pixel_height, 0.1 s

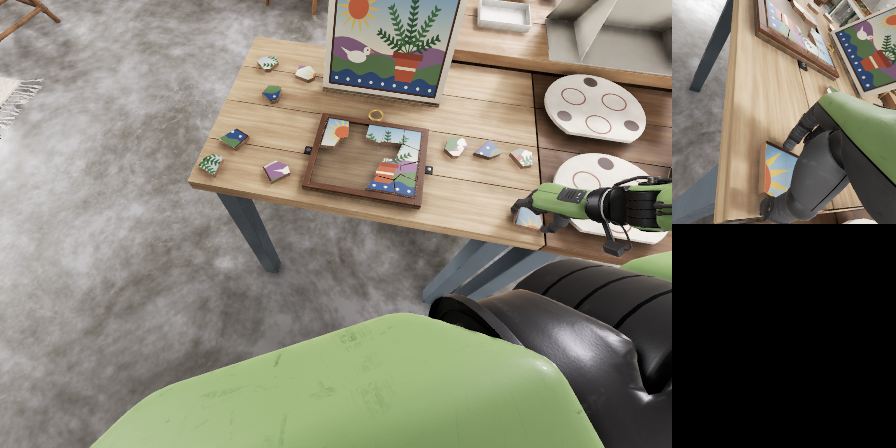R 438 661 331, 6 99 9, -77 -1 64, 37, tips 15 11 124, 15 83 125, 7 43 74, -10 40 66. Base. Head -17 64. Camera 680, 0 90 44, 100 0 0

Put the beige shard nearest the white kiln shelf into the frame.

R529219017501500499495t500503500i500497500m500501500r500500500 B500500500 E500500
